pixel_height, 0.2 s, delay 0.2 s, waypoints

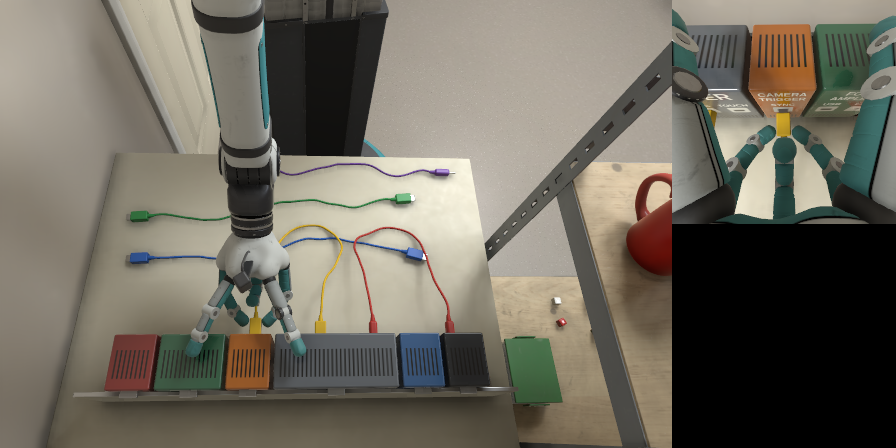R -88 689 160, 0 72 -69, -59 56 58, 93, tips 0 -124 124, 112 -36 129, 11 15 146, 13 -17 93, -18 -6 147. Base. Camera 756, 5 90 43, 100 -6 0

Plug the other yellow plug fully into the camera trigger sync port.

R255314063500499500499t500499498i500500500m500500500r500500500l500500500 B501500500
